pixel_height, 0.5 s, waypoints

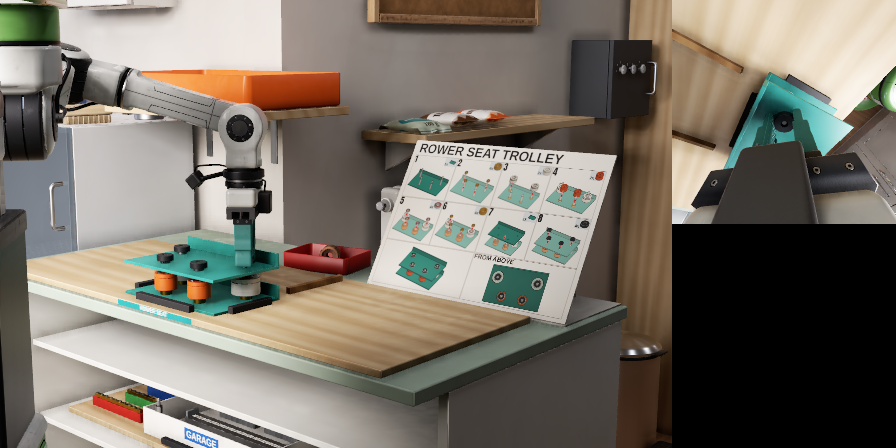R -156 359 1710, 0 100 0, -5 0 -100, 27. Base. Camera 449, 0 17 98, 100 0 0

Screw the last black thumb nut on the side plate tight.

R244256090500632500488 B500500500
